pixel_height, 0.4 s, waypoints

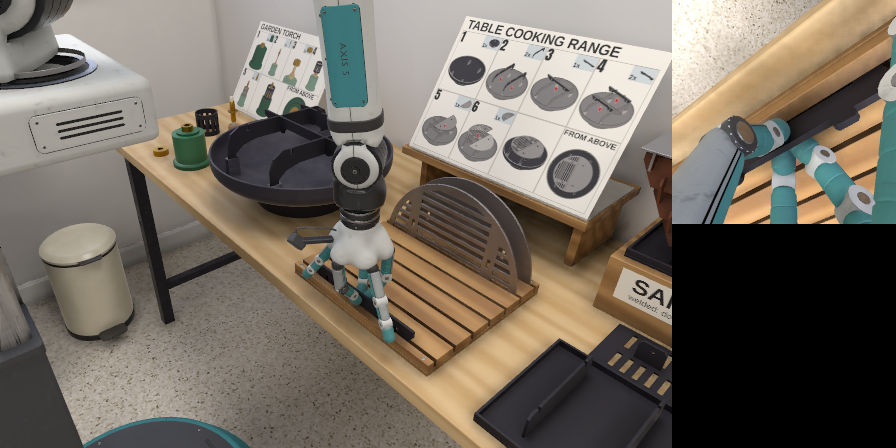R 45 548 658, 4 100 3, 77 -5 64, 2, tips 0 -7 146, 101 -32 140, 6 8 147, -6 8 147, -101 -33 140. Base. Camera 568, 1 53 85, 100 -1 0

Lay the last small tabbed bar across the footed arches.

R360274062500500500505t500521485i499500501m487483486r512484487l500500500 B500500500
